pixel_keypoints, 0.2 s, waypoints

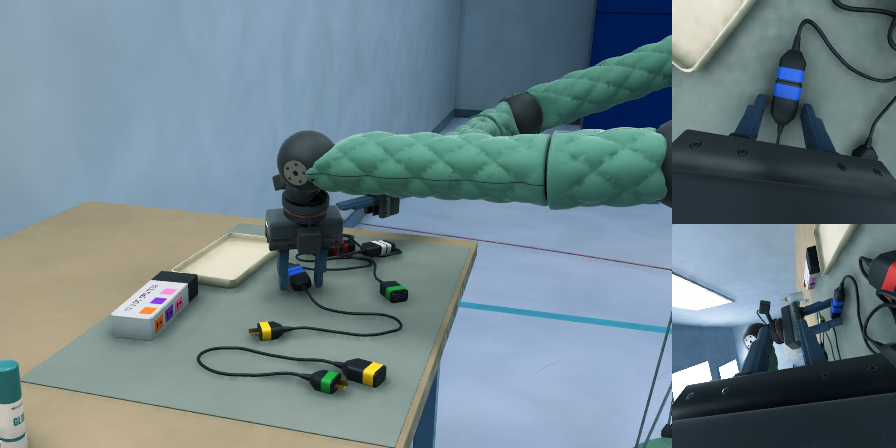R 15 -53 1315, -71 20 -67, -2 95 30, 34. L -55 87 1209, -7 85 53, 97 -6 23, 45. Camera 458, 2 -96 -29

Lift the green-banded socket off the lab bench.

R554436500 L468484500484578500444583500
